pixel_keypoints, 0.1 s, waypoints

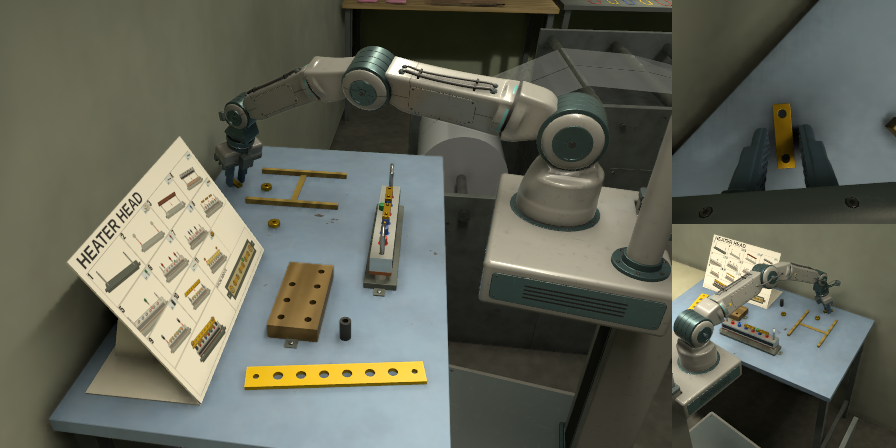R -262 -116 1465, -22 65 72, 76 -35 54, 25. Base. Camera 702, -1 -84 -54

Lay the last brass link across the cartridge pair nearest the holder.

R403380500396434505402430495
